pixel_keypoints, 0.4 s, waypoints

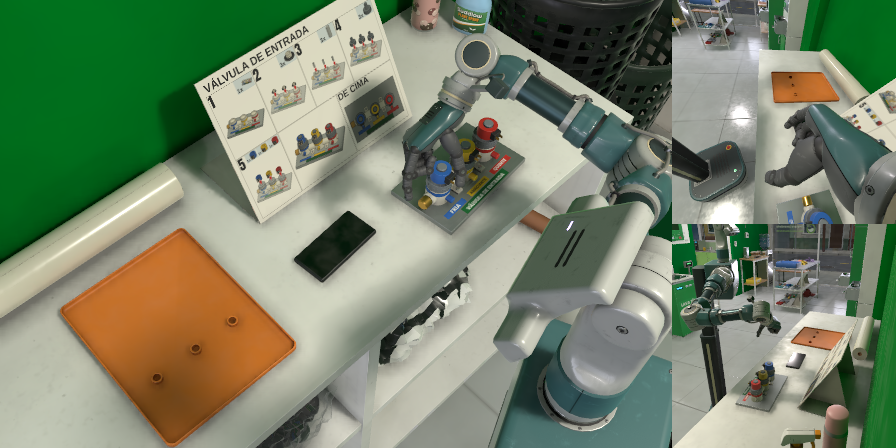R 164 -63 1304, 15 90 41, -95 25 -19, 53, tips 15 0 124, 15 93 126, 7 43 74, -10 41 66, -21 39 59. Base. Camera 2127, 1 -58 -81

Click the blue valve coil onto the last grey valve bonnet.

done
